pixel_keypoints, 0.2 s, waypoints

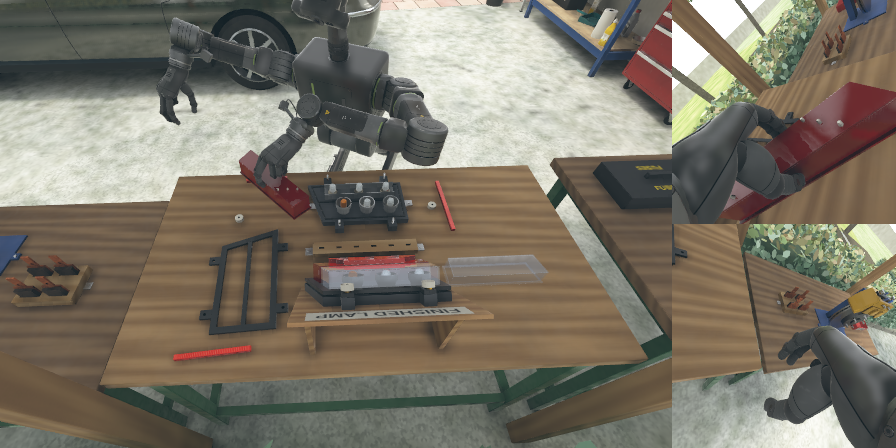R -476 -344 1026, 1 62 78, -57 64 -51, 55, tips 15 12 124, 23 81 125, 6 81 125, -10 41 66, -21 39 60. L -185 -131 939, -19 74 65, 72 -34 60, 54, tips 17 -12 125, 22 -81 125, 7 -81 125, -10 -43 56, -22 -42 50. Base. Camera 783, -1 -63 -77

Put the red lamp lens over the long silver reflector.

R333280500357329498340343502t500500500i500501500m500500500r500500499l500500500 L438375500444427495427435504t501481497i499509499m500508499r500500501l501501501 B470552500
